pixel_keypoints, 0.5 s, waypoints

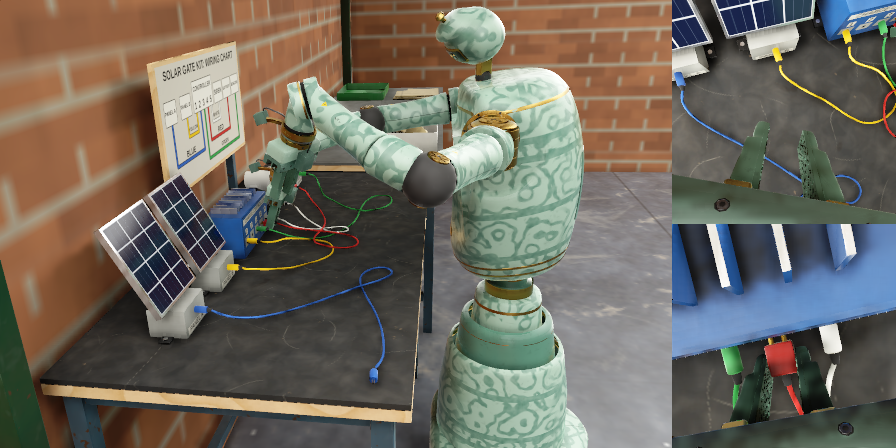R -175 -4 1639, -25 88 40, 17 -36 92, 22. L -112 -69 1246, -28 78 56, 61 -31 73, 28. Base. Camera 1465, -4 -93 -36

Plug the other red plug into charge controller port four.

R439437502428499508429494496 L459375500 B500500500
